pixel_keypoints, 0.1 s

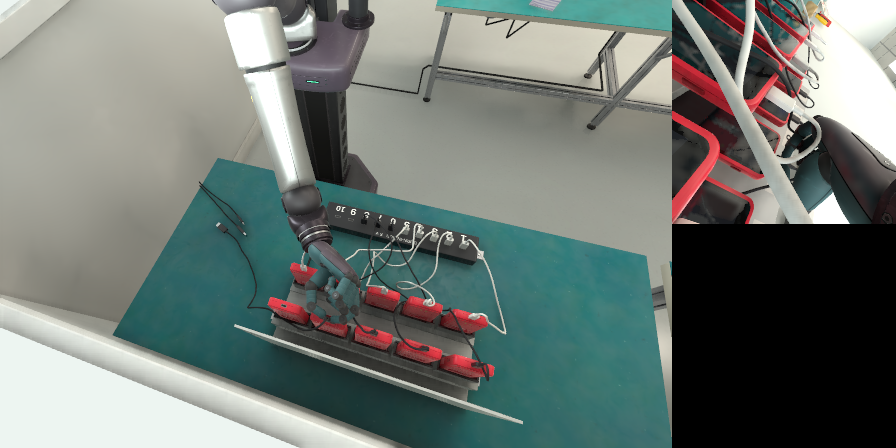R -16 170 528, -28 90 -34, 96 23 -18, 2, tips 16 35 106, 18 57 109, 7 45 63, -10 43 56, -22 41 51. Base. Camera 754, -6 -45 -89

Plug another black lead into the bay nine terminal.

R503548518485643507494646509t504518488i504481486m500500500r500500499l501499500 B500500500
